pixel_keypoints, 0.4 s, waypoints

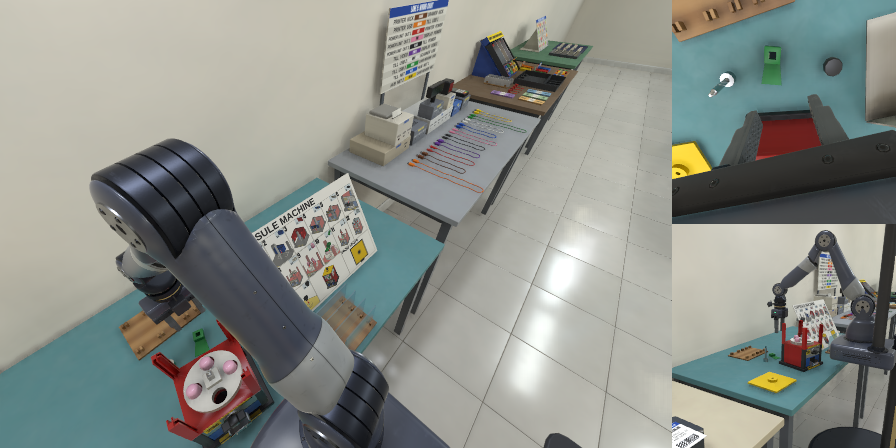R -368 232 679, 1 72 69, 64 -53 55, 52. Base. Camera 1560, 0 -72 -70

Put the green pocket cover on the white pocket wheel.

R341619642345660638372642613 B500500500
